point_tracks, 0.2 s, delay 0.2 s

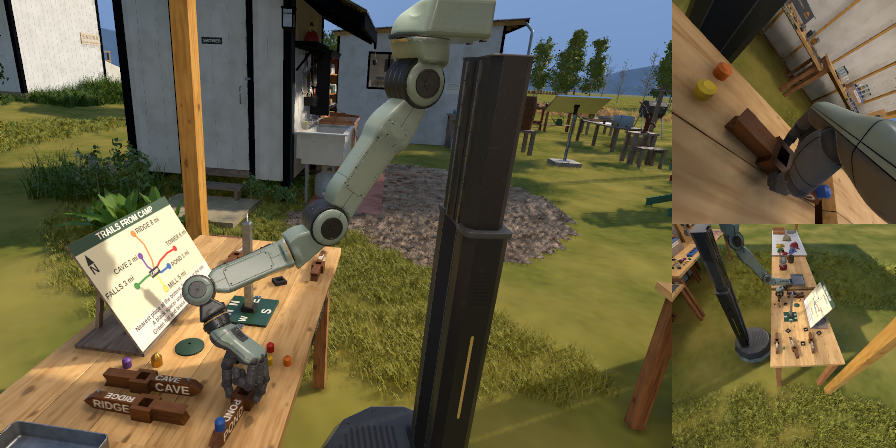R -217 397 990, -8 100 2, 97 9 -22, 30, tips 20 22 149, 20 89 150, 8 53 89, -13 49 80. Base. Camera 740, 5 -94 -33
0: (246.6, 341.4, 0.987)
1: (232.9, 390.2, 0.995)
2: (252.4, 393.8, 0.984)
3: (0.020, 0.022, 0.149)
4: (0.020, 0.089, 0.150)
5: (0.008, 0.053, 0.089)
6: (-0.013, 0.049, 0.080)
base: (0.000, 0.000, 0.000)

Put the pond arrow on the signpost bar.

0: (246.8, 341.6, 0.987)
1: (237.0, 391.1, 0.993)
2: (248.3, 393.2, 0.986)
3: (0.025, 0.073, 0.129)
4: (0.028, 0.040, 0.129)
5: (0.008, 0.053, 0.085)
6: (-0.013, 0.049, 0.076)
